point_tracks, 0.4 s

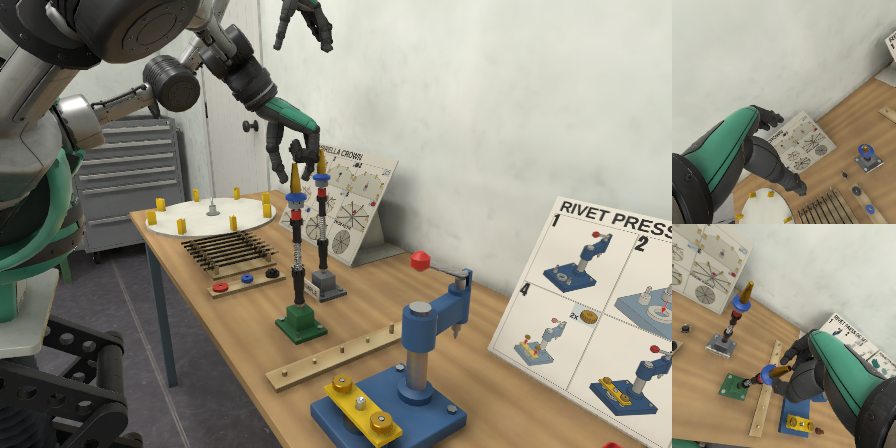R -71 -86 755, 1 95 31, 91 -14 40, 13, tips 15 27 124, 15 67 125, 6 43 74, -10 40 66, -22 39 59. L -70 -385 936, 1 95 32, -90 15 -42, 96, tips 15 12 123, 21 -106 124, 4 -106 125, -13 -107 122, -28 -104 102. Base. Camera 468, -1 -95 -32
0: (291.4, 101.9, 0.718)
1: (284.8, 174.4, 0.749)
2: (302.8, 172.7, 0.762)
3: (0.015, 0.027, 0.124)
4: (0.015, 0.067, 0.125)
5: (0.006, 0.043, 0.074)
6: (-0.010, 0.040, 0.066)
7: (-0.022, 0.039, 0.059)
10: (300.8, -18.6, 0.898)
11: (277.0, 43.5, 0.912)
12: (327.0, 44.7, 0.961)
13: (0.015, 0.012, 0.123)
14: (0.021, -0.106, 0.124)
15: (0.004, -0.106, 0.125)
16: (-0.013, -0.107, 0.122)
17: (-0.028, -0.104, 0.102)
base: (0.000, 0.000, 0.000)

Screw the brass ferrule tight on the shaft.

0: (295.2, 103.5, 0.714)
1: (288.3, 176.5, 0.743)
2: (300.7, 173.3, 0.768)
4: (0.015, 0.068, 0.125)
7: (-0.021, 0.039, 0.059)
10: (301.0, -18.3, 0.899)
11: (277.2, 43.7, 0.913)
12: (327.2, 44.9, 0.961)
